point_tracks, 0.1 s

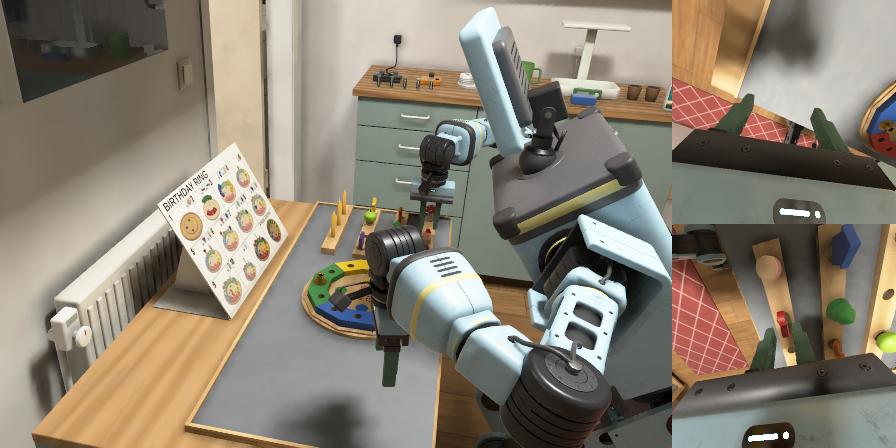R 250 -1 1562, -4 89 45, -98 -12 17, 24. L 82 226 958, -3 90 44, -5 -45 89, 80. Base. Camera 781, 3 -89 -45
0: (432.6, 181.4, 1.509)
1: (435.8, 223.6, 1.559)
2: (419.5, 221.6, 1.566)
10: (389.5, 299.0, 0.905)
11: (380.5, 340.8, 1.003)
12: (388.4, 380.4, 0.914)
base: (0.000, 0.000, 0.000)

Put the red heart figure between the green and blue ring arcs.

0: (432.3, 187.2, 1.516)
1: (435.6, 229.0, 1.565)
2: (419.4, 227.0, 1.573)
10: (389.5, 299.0, 0.905)
11: (380.6, 340.7, 1.003)
12: (388.5, 380.3, 0.914)
